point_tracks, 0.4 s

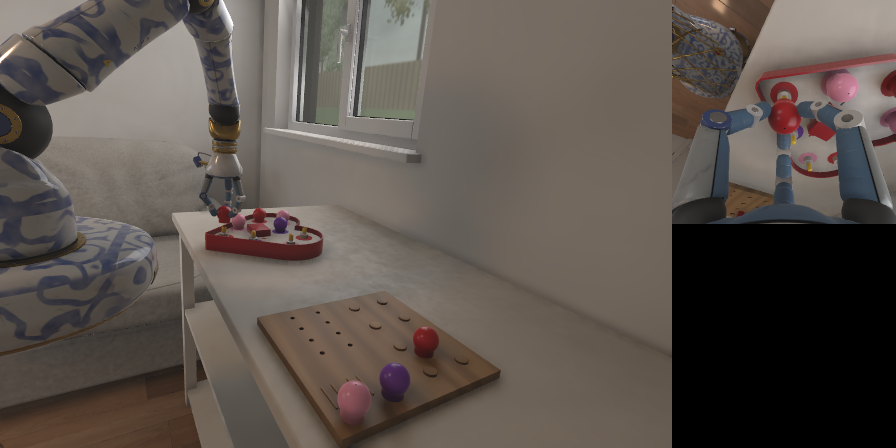R -289 -35 951, -9 96 28, 82 -8 56, 34, tips 0 -25 146, 22 13 146, -21 12 146. Camera 352, 8 -96 -27
0: (223.7, 163.1, 0.917)
1: (213.0, 210.2, 0.935)
2: (233.7, 208.9, 0.966)
3: (0.000, -0.025, 0.146)
4: (0.022, 0.013, 0.146)
5: (-0.021, 0.012, 0.146)

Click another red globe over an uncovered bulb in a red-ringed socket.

0: (223.6, 165.1, 0.920)
1: (215.8, 211.9, 0.942)
2: (230.9, 210.9, 0.964)
3: (0.000, -0.016, 0.143)
4: (0.011, 0.006, 0.141)
5: (-0.010, 0.004, 0.141)
